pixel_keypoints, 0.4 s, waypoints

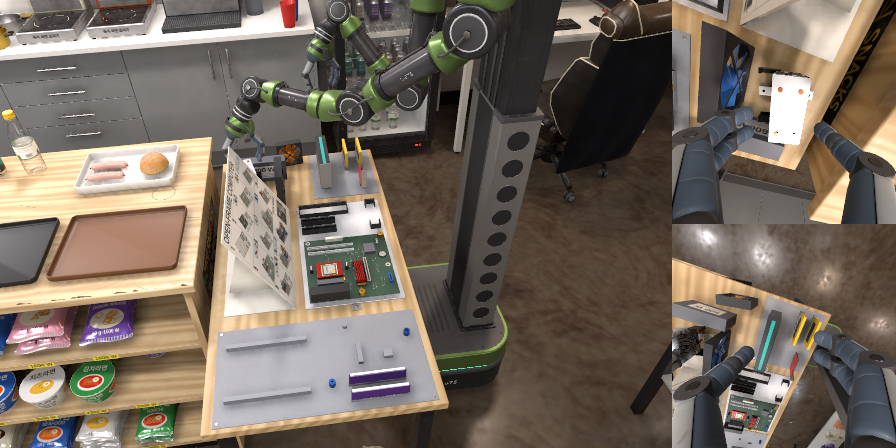R -48 -470 1727, 4 76 65, 86 -36 36, 65, tips 0 -42 145, 12 40 146, -12 40 146. L -290 -211 1660, 5 76 65, -94 26 -23, 66, tips 0 42 145, 12 -41 147, -12 -41 147. Base. Camera 1068, -4 -75 -65

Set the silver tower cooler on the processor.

R483237500473296499497284501t500500500i500500500m500500500 L404370515396423515424412515t500500500i500500500m500500500 B500500500
